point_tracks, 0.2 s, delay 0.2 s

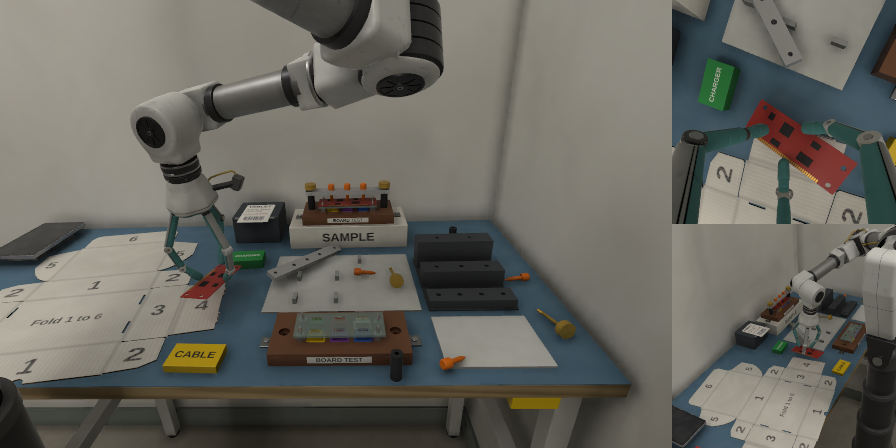R -234 89 733, 8 83 56, -15 56 -81, 48, tips 0 -28 199, 27 16 200, -28 15 200. Base. Camera 435, -4 -91 -41
0: (197.4, 217.0, 0.666)
1: (221.7, 257.4, 0.761)
2: (207.4, 280.6, 0.705)
3: (0.000, -0.028, 0.199)
4: (0.027, 0.016, 0.200)
5: (-0.028, 0.015, 0.200)
base: (0.000, 0.000, 0.000)

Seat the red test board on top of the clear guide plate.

0: (224.2, 210.2, 0.634)
1: (234.5, 258.1, 0.719)
2: (233.7, 275.6, 0.675)
4: (0.013, 0.012, 0.197)
5: (-0.013, 0.012, 0.197)
